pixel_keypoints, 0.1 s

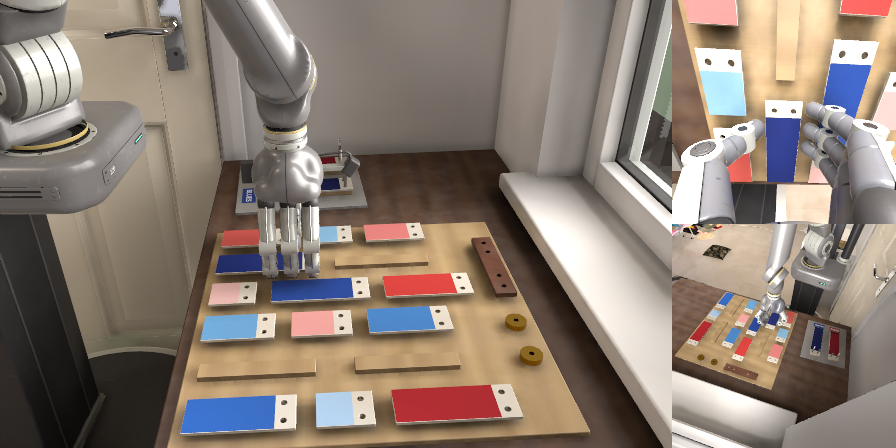R -66 42 949, 2 87 49, 4 49 -87, 52, tips 0 -39 176, 30 37 178, 0 36 178, -30 37 178. Camera 548, -2 -87 -50

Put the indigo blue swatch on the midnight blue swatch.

R451441504456527505455566501t500501500i500500500m500499500r500500500
